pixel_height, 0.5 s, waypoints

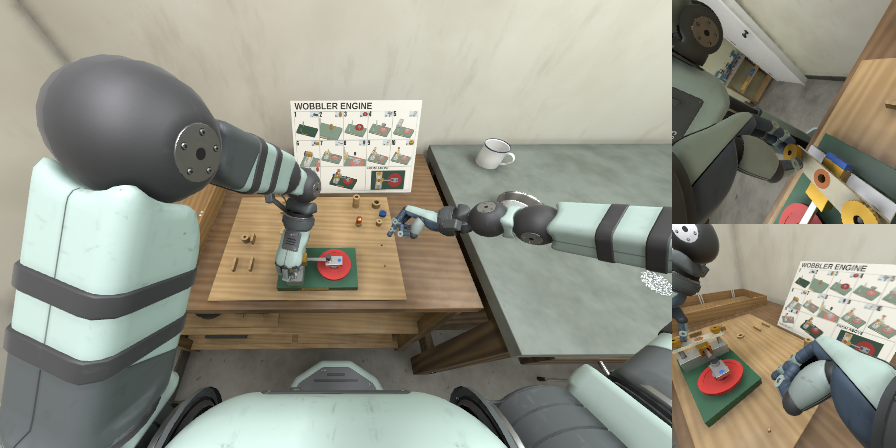R 137 456 314, -67 69 -26, -35 0 94, 0, tips 18 37 68, 14 41 105, 5 37 62, -9 34 56. L -105 481 237, -2 100 1, 26 0 97, 17, tips 12 -24 104, 20 -54 106, 5 -54 106, -9 -36 47. Base. Head 0 53. Camera 596, 0 80 60, 100 0 0

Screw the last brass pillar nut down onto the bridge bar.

R391233140500500500500t500500500i500500500m500500500r500500500 L291267115501466500506t501504500i500497500m500497500r500500500 B500500500
